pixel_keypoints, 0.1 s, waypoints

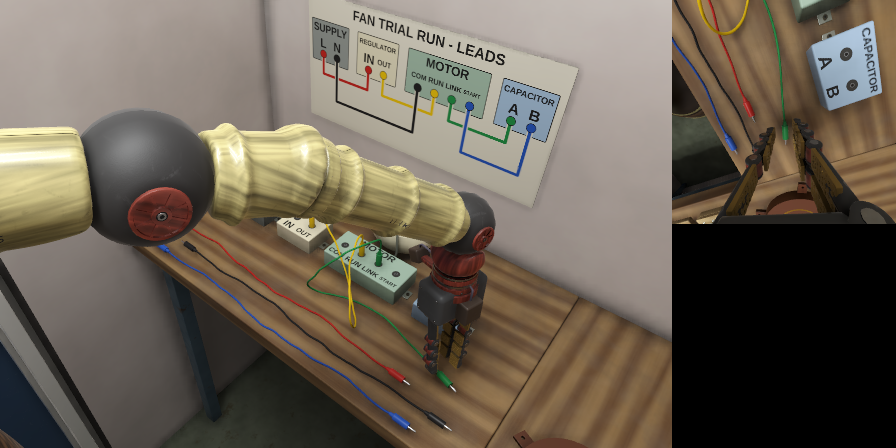R 173 217 851, 3 79 62, 84 -35 41, 28. Base. Camera 1597, 1 -75 -66

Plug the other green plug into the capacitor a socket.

R609637527593719525612701522 B500500500
